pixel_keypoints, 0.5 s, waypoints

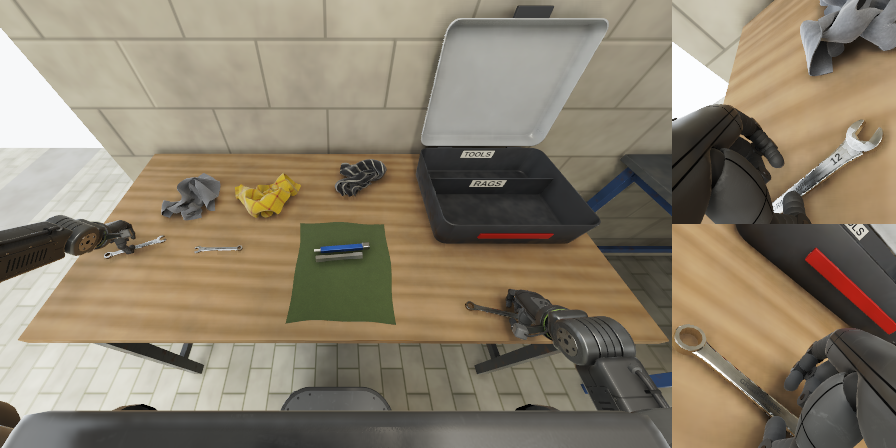R 410 214 585, 0 62 79, 23 -77 60, 14, tips 14 21 90, 14 59 92, 5 36 63, -8 34 56, -18 33 50. L -578 57 707, 0 61 79, 40 73 -56, 13, tips 15 -21 90, 14 -57 91, 5 -36 63, -8 -34 56, -18 -33 50. Base. Head 0 52. Camera 611, 0 -62 -79

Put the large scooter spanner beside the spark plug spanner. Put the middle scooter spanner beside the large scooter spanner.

R696609535666647530665626529t500500500i500500500m500500500r500500500l501500499 L275498528303543522304527528t500500500i500500500m501500500r500500500l500500500 B500500500
